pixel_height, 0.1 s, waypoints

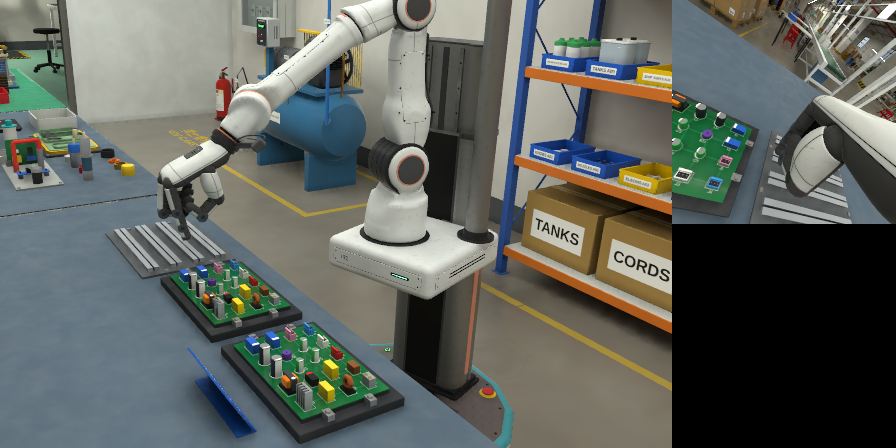R -299 516 1334, -6 100 -5, -92 -8 -39, 0, tips 30 63 114, 24 68 177, 9 62 105, -14 57 93, -32 55 84. Base. Camera 605, 1 35 94, 100 -3 0

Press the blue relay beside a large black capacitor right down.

R185229089502487498500t501501500i500499500m500500500r500500501l501500500 B500500500
